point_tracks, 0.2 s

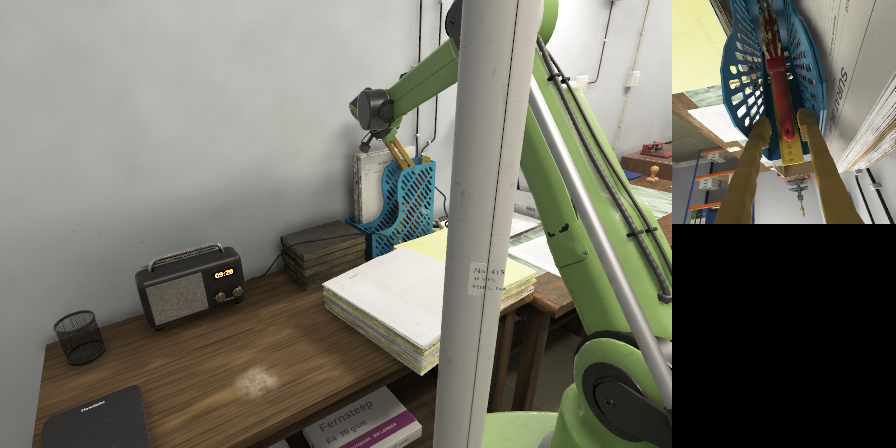R 228 -180 1254, 56 58 59, -51 -32 80, 33. Camera 632, -5 -92 -40
0: (388.9, 139.2, 1.183)
1: (412.7, 167.7, 1.233)
2: (401.7, 164.4, 1.275)

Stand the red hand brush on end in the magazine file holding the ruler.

0: (381.1, 127.7, 1.155)
1: (405.8, 157.3, 1.204)
2: (394.8, 154.2, 1.247)
